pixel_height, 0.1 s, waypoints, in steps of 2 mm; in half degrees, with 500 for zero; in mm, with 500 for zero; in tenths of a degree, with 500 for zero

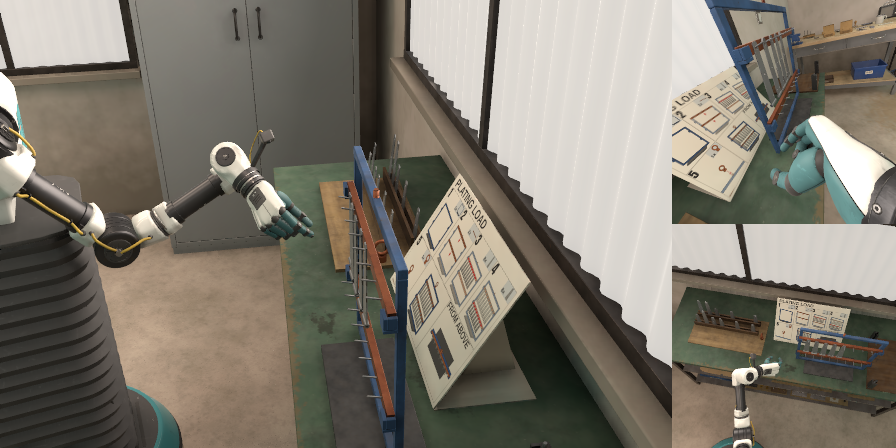R -82 708 1241, 76 65 6, 8 -1 -100, 17, tips 15 25 124, 15 69 125, 6 44 74, -10 40 66, -21 39 60. Base. Camera 1681, -2 49 87, 100 3 0

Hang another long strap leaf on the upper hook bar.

R307226486500500500499t500501500i500499500m500500500r500500499l499501499 B506509500
